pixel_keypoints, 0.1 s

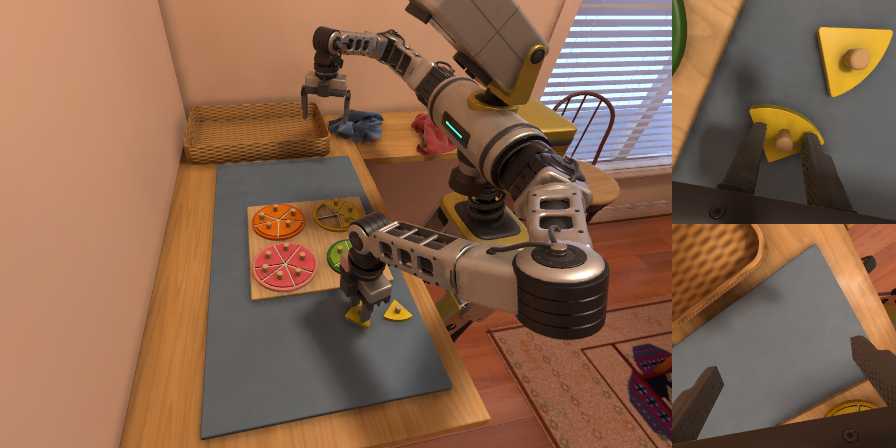R -32 -319 1079, -5 75 66, 99 14 -9, 110. L 49 175 747, -5 75 65, 47 59 -65, 31. Base. Camera 1497, 4 -75 -66

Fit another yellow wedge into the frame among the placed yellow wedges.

R490278500 L529567498525630513521619486 B500500500
